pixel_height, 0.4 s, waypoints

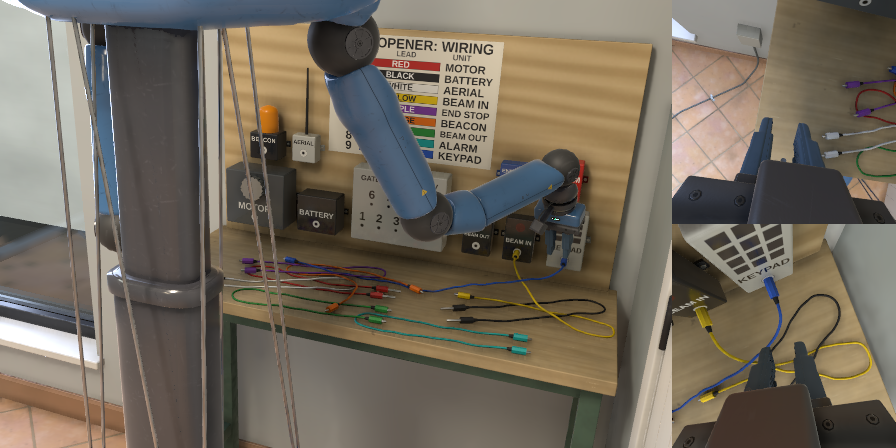R 509 554 1427, 22 91 34, 84 0 -54, 24. L -380 513 1584, 14 92 36, 94 0 -35, 26. Base. Camera 699, 1 34 94, 100 -3 0

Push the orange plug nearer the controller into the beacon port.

R520244159500557500503 L169197185 B500500500
